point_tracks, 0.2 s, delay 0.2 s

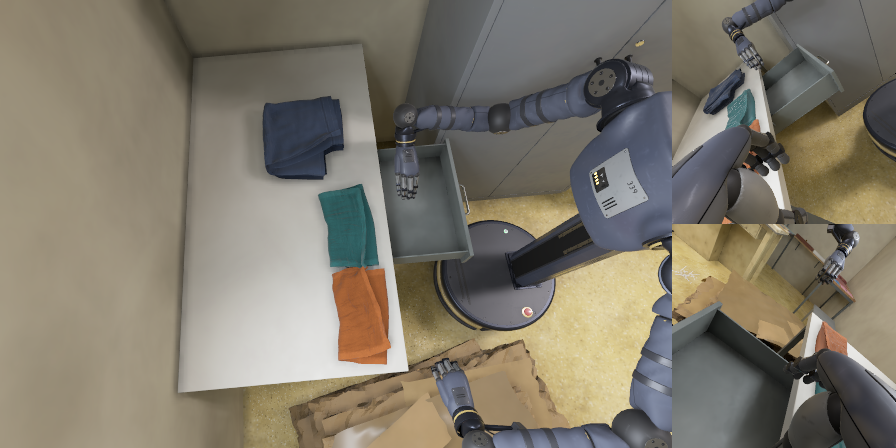R 240 -143 1251, 4 46 89, 11 88 -46, 96, tips 15 -12 123, 21 104 125, 4 106 125, -13 107 122, -28 103 103. L 307 419 1009, 1 23 97, 13 96 -23, 52, tips 15 -13 125, 21 -80 125, 4 -81 126, -12 -81 121, -28 -83 110. Base. Camera 2025, -2 -33 -94
0: (412.6, 157.8, 1.144)
1: (404.0, 165.8, 1.277)
2: (410.8, 194.8, 1.224)
3: (0.015, -0.012, 0.123)
4: (0.021, 0.104, 0.125)
5: (0.004, 0.106, 0.125)
6: (-0.013, 0.107, 0.122)
7: (-0.028, 0.103, 0.103)
10: (464.0, 388.1, 0.892)
11: (452.4, 393.7, 1.001)
12: (446.9, 365.2, 1.017)
13: (0.015, -0.013, 0.125)
14: (0.021, -0.080, 0.125)
15: (0.004, -0.081, 0.126)
16: (-0.012, -0.081, 0.121)
17: (-0.028, -0.083, 0.110)
base: (0.000, 0.000, 0.000)

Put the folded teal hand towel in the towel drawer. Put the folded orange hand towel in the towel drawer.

3: (0.015, -0.013, 0.123)
4: (0.022, 0.106, 0.125)
7: (-0.028, 0.105, 0.102)
10: (464.0, 388.2, 0.892)
11: (452.4, 393.7, 1.001)
12: (446.9, 365.2, 1.017)
15: (0.004, -0.080, 0.125)
16: (-0.013, -0.081, 0.121)
17: (-0.027, -0.083, 0.110)
base: (0.017, 0.000, 0.000)
